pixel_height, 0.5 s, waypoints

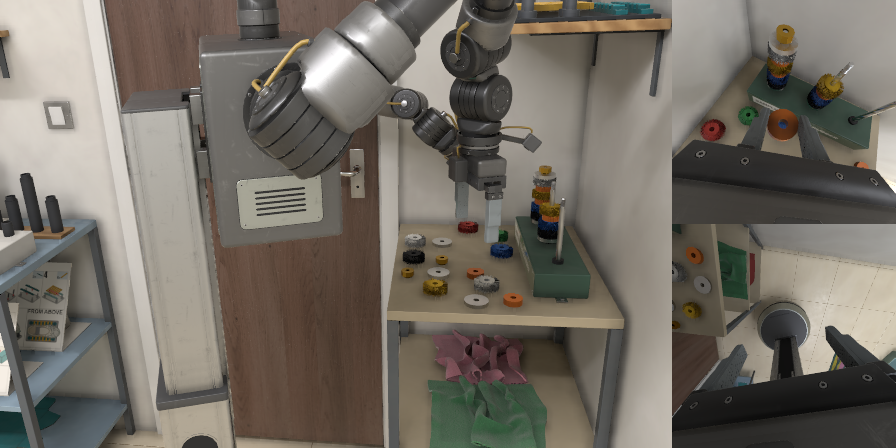R 218 372 975, 0 100 0, 20 0 -98, 110. L 374 462 1525, 74 67 8, 11 0 -99, 40. Base. Camera 670, -1 35 94, 100 4 0

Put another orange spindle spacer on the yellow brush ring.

R475221298 L537166254500520500491
